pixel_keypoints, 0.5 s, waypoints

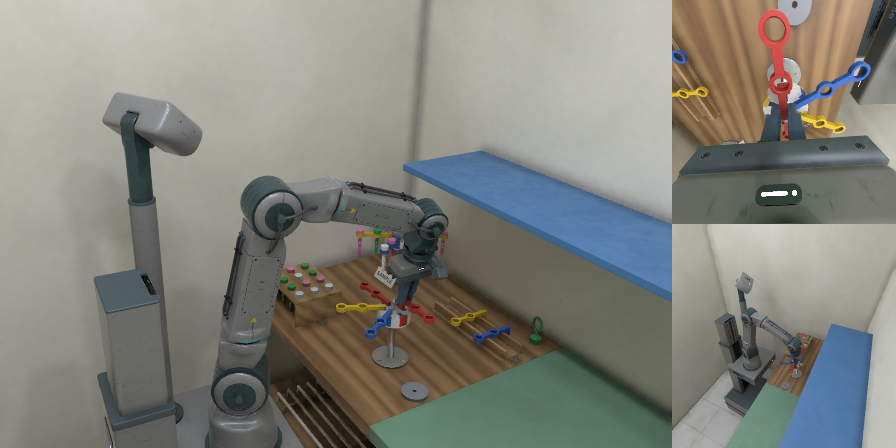R 158 169 1476, -15 80 58, -85 19 -49, 9. Base. Camera 934, 3 -91 -40

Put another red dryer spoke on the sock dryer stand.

R579551502570610501563612504 B500500500
